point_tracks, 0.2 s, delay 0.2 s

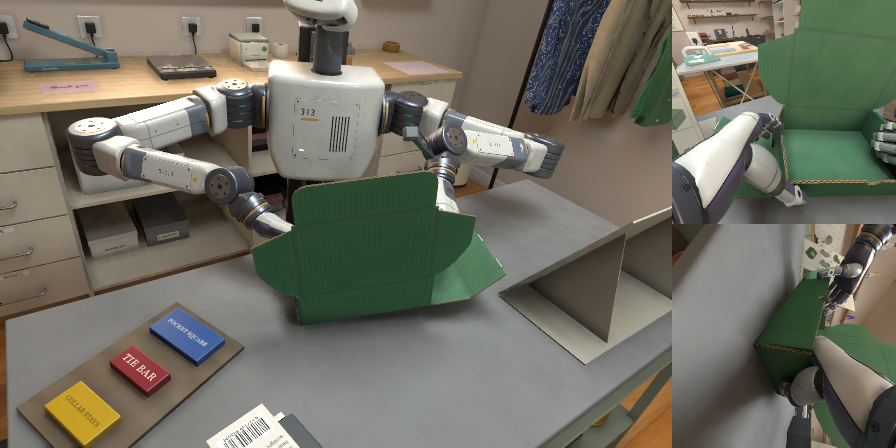R -75 113 802, 10 98 -19, 99 -8 13, 4, tips 6 40 122, 21 58 124, 4 59 124, -12 59 121, -27 60 109. L 145 36 836, -55 82 16, -40 -43 81, 96, tips 15 11 123, 22 -105 123, 2 -111 123, -12 -104 121, -28 -101 104. Base. Camera 562, 10 -84 -54
0: (288.7, 221.0, 0.825)
1: (287.4, 285.6, 0.800)
2: (300.5, 284.4, 0.803)
3: (0.006, 0.040, 0.122)
4: (0.021, 0.058, 0.124)
5: (0.004, 0.059, 0.124)
6: (-0.012, 0.059, 0.121)
7: (-0.027, 0.060, 0.109)
10: (448.3, 189.7, 0.817)
11: (395.4, 228.7, 0.883)
12: (428.6, 257.0, 0.789)
13: (0.015, 0.011, 0.123)
14: (0.022, -0.105, 0.123)
15: (0.002, -0.111, 0.123)
16: (-0.012, -0.104, 0.121)
17: (-0.028, -0.101, 0.104)
base: (0.000, 0.000, 0.000)

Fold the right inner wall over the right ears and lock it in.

0: (289.6, 226.6, 0.829)
1: (288.8, 291.0, 0.804)
2: (299.7, 290.0, 0.807)
3: (0.019, 0.072, 0.106)
4: (0.020, 0.042, 0.118)
5: (0.004, 0.052, 0.121)
6: (-0.012, 0.056, 0.120)
10: (462.2, 181.2, 0.797)
11: (416.0, 224.6, 0.879)
12: (438.5, 248.9, 0.774)
13: (0.015, 0.015, 0.121)
14: (0.021, -0.094, 0.125)
15: (0.004, -0.112, 0.122)
16: (-0.012, -0.086, 0.122)
17: (-0.027, -0.084, 0.109)
